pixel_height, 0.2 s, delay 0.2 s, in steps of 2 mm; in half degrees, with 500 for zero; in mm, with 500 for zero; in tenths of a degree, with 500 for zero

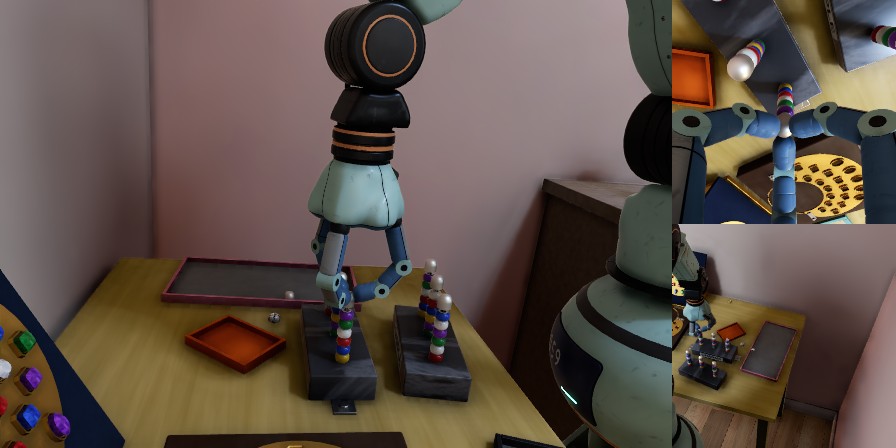R 31 225 472, 0 100 1, 58 1 -81, 9, tips 0 -12 133, 11 7 133, -11 6 133. Base. Camera 1150, 3 29 96, 100 -9 0

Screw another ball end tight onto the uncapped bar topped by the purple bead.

R346299462500597500491t500505497i492496495m507496495 B500500500
